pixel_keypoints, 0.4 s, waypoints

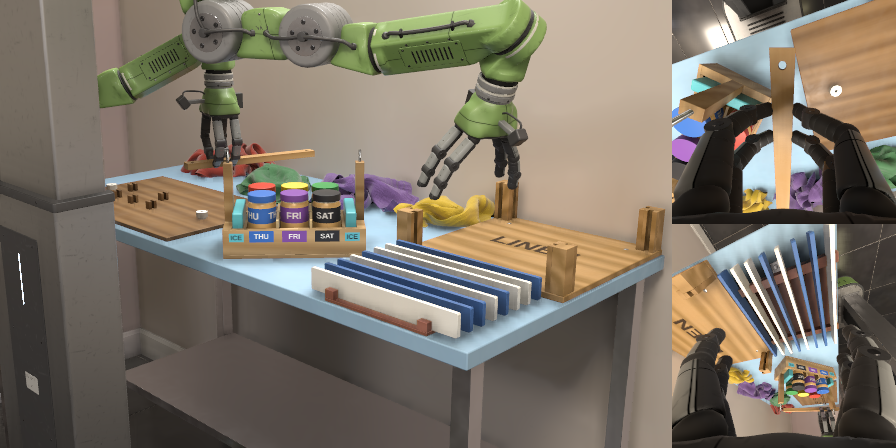R 211 -69 1381, -16 82 55, -89 13 -44, 126, tips 18 -74 147, 18 74 147, -18 74 147, -18 -74 147. L -239 -136 1820, 0 96 27, -46 -24 85, 17, tips 18 14 146, 18 -19 146, -18 -18 146, -18 15 146. Base. Camera 532, 0 -96 -27

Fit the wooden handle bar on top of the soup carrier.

R651334500i500500500m500500500r500500500 L411271458412360456413363461t500482492i500526488m500527488r500476489 B500500500
